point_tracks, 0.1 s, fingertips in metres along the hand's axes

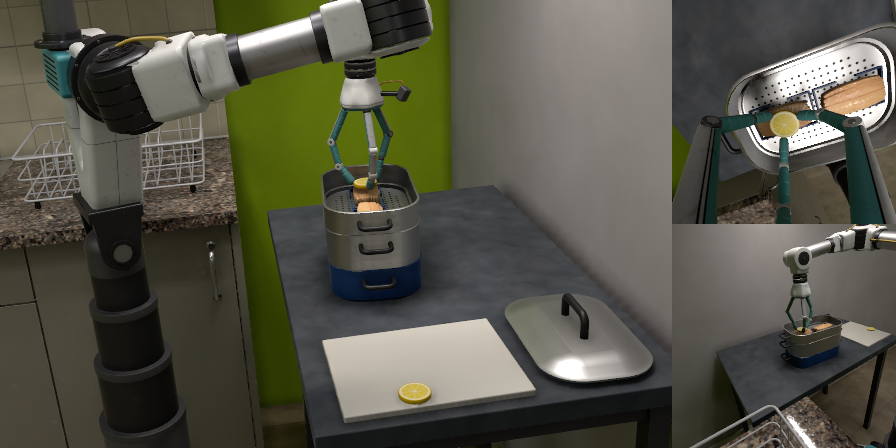R 58 -87 1627, 6 93 37, -73 29 -62, 43, tips 0 -27 199, 24 15 199, -25 14 199. Base. Camera 1527, -7 -93 -37
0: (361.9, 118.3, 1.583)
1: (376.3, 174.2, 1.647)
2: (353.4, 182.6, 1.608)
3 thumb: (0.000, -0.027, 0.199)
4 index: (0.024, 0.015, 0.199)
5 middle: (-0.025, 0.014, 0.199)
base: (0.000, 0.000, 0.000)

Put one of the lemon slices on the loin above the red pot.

0: (361.7, 119.8, 1.585)
1: (373.5, 176.6, 1.644)
2: (355.9, 183.1, 1.614)
3 thumb: (0.000, -0.022, 0.198)
4 index: (0.016, 0.011, 0.196)
5 middle: (-0.016, 0.010, 0.197)
